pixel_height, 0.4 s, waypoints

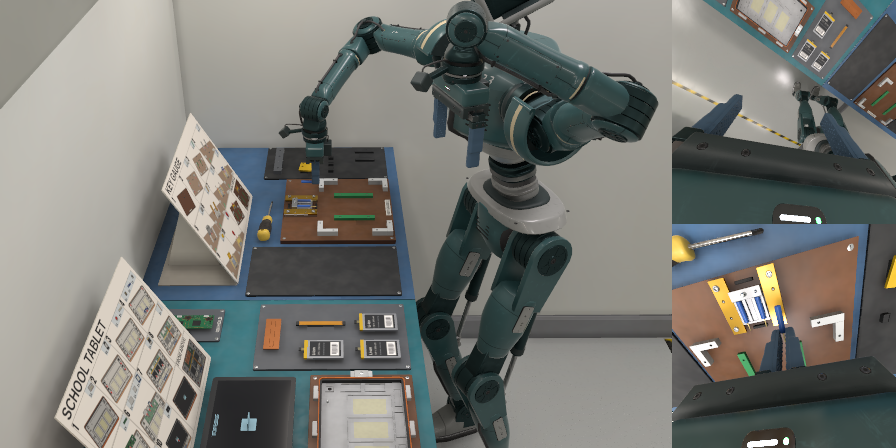R -60 1033 1888, 0 100 0, 0 0 100, 7. L 202 588 1192, 0 100 0, -34 0 94, 110. Base. Camera 1109, 0 53 85, 100 0 0

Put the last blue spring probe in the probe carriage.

R311193049501500499493 L455144520 B500500500
